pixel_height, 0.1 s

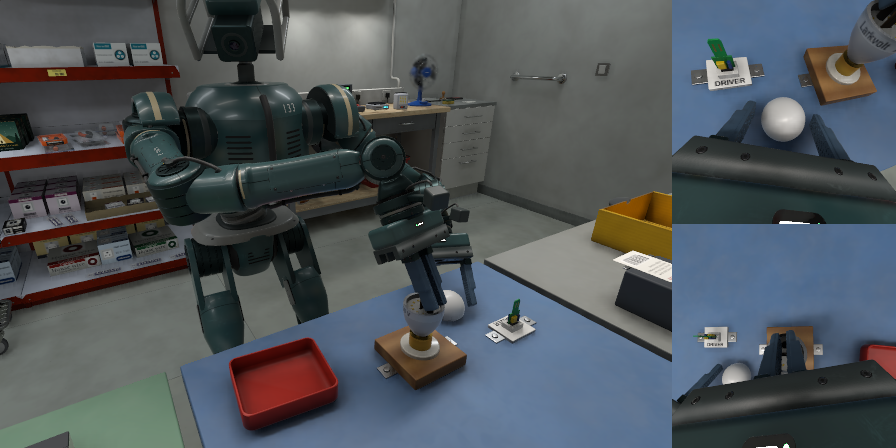R 136 316 467, 34 85 -40, -75 -1 -66, 9. L 199 406 596, 8 70 -71, -99 0 -11, 76. Base. Camera 431, 0 39 92, 100 0 0

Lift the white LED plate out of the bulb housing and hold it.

R433292126500500500498 L447300026500500500500
